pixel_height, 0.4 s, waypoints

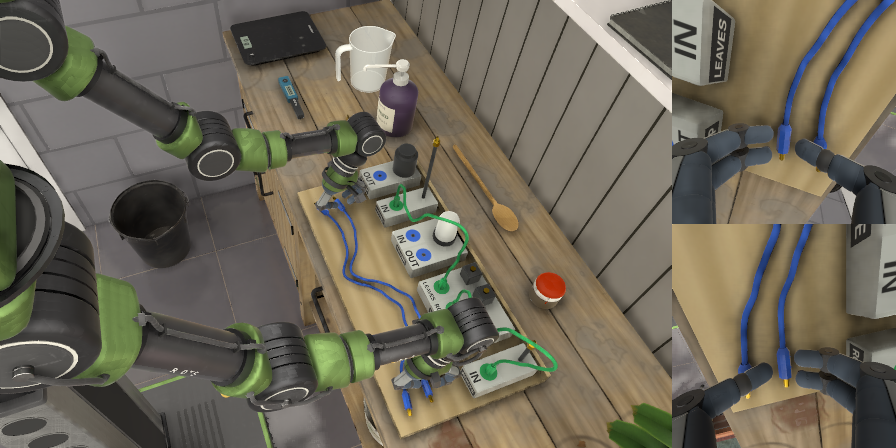R 199 1057 366, 12 99 0, 96 -11 26, 21, tips 0 -20 130, 12 18 131, -12 18 131. L 31 1056 823, 6 99 11, -83 11 -55, 21, tips 0 19 129, 12 -19 131, -12 -18 130. Base. Camera 1099, 1 81 58, 100 -2 0

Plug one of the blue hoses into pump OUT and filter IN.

R424386018494500514500t500500500i500500500m500500500 L341208018491499512501t500500500i500501500m500499500 B500500500
